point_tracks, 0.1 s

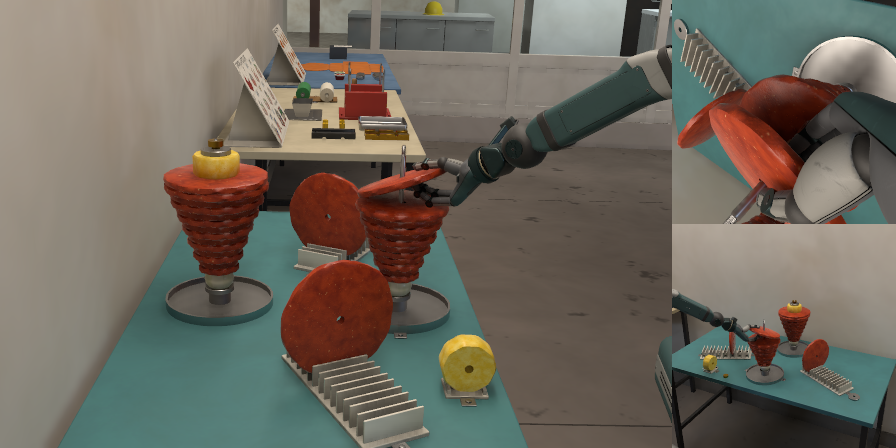R 158 -91 1493, -84 -24 49, 7 84 53, 20, tips 15 30 123, 16 66 125, 4 64 125. Base. Camera 665, 2 -95 -31
0: (477.7, 188.5, 1.434)
1: (418.6, 165.1, 1.482)
2: (418.9, 183.7, 1.503)
3: (0.015, 0.030, 0.123)
4: (0.016, 0.066, 0.125)
5: (0.004, 0.064, 0.125)
base: (0.000, 0.000, 0.000)

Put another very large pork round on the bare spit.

0: (478.1, 188.1, 1.433)
1: (419.0, 167.2, 1.484)
2: (419.2, 181.1, 1.500)
3: (0.016, 0.039, 0.121)
4: (0.020, 0.059, 0.123)
5: (0.005, 0.061, 0.124)
